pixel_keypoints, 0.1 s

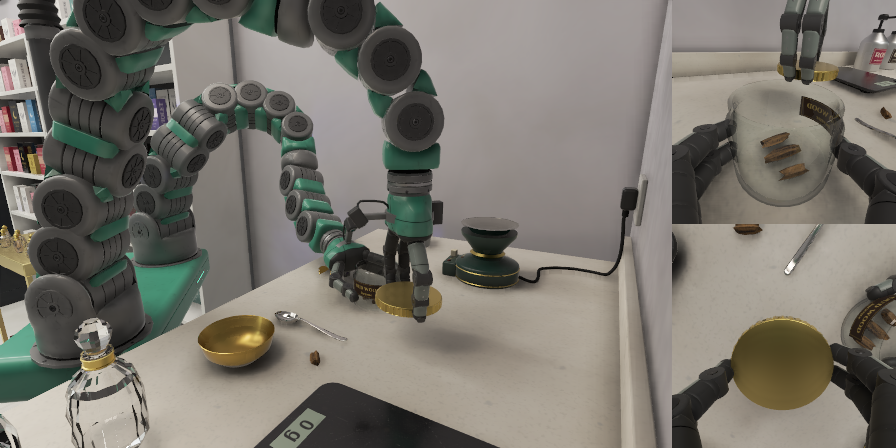R 103 99 576, 3 97 26, -12 -25 96, 85, tips 0 -53 145, 12 48 147, -12 48 146. L 73 114 713, 47 44 -77, -88 14 -45, 85, tips 0 51 146, 12 -51 147, -12 -50 147. Camera 317, -3 -97 -25

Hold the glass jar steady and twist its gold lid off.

R574513493578657504568613480t500519500i500484499m500484499 L507544500519602505560586495t500467495i500526498m500526498
